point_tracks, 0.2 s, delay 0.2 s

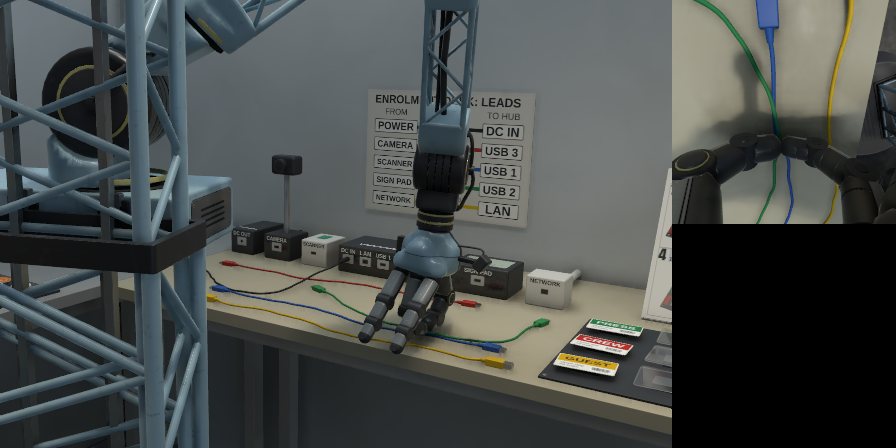R 145 179 1221, -9 98 20, -61 10 -78, 0, tips 0 -14 158, 30 126 155, 0 6 161, -30 125 157. Camera 419, 2 -98 -19
0: (429.4, 260.7, 1.197)
1: (424.5, 328.5, 1.229)
2: (418.3, 331.1, 1.213)
3: (0.000, -0.014, 0.158)
4: (0.030, 0.126, 0.155)
5: (0.000, 0.006, 0.161)
6: (-0.030, 0.125, 0.157)

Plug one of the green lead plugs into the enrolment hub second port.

0: (429.8, 259.1, 1.197)
1: (428.4, 325.4, 1.238)
2: (414.8, 331.1, 1.203)
3: (0.000, -0.026, 0.158)
4: (0.030, 0.124, 0.157)
5: (0.000, 0.024, 0.160)
6: (-0.030, 0.126, 0.156)
